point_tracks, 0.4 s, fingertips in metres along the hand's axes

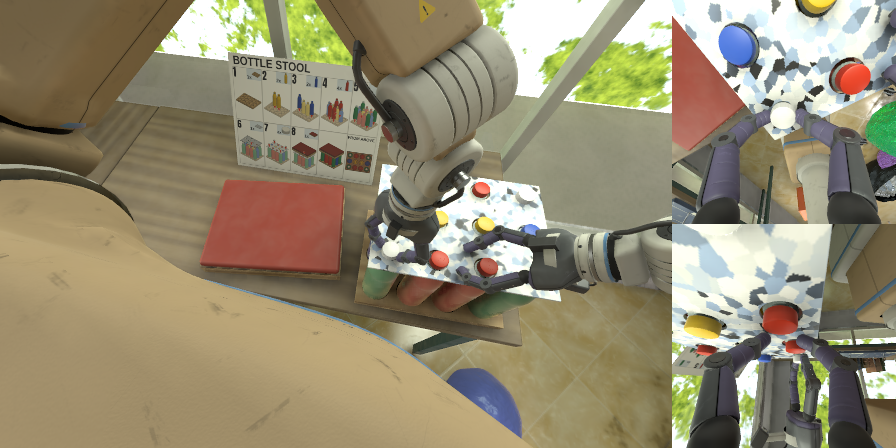R 224 60 472, -59 12 80, -43 79 -43, 29, tips 0 -23 146, 0 22 147. L 96 44 479, 0 48 88, 77 55 -31, 23, tips 0 19 145, 0 -21 146. Base. Head 31 61. Camera 1480, 0 -48 -88
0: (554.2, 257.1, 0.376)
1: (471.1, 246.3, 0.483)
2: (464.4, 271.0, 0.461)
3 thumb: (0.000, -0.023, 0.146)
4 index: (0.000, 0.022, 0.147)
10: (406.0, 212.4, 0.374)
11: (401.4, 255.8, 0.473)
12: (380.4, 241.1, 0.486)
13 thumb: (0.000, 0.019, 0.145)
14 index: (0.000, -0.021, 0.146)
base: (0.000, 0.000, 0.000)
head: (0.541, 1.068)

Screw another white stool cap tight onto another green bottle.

0: (549.8, 259.9, 0.383)
1: (469.6, 248.0, 0.491)
2: (462.2, 275.0, 0.468)
3 thumb: (0.000, -0.025, 0.147)
4 index: (0.000, 0.025, 0.149)
10: (405.7, 213.2, 0.375)
11: (391.6, 256.4, 0.473)
12: (389.3, 241.1, 0.487)
13 thumb: (0.000, -0.001, 0.136)
14 index: (0.000, 0.010, 0.133)
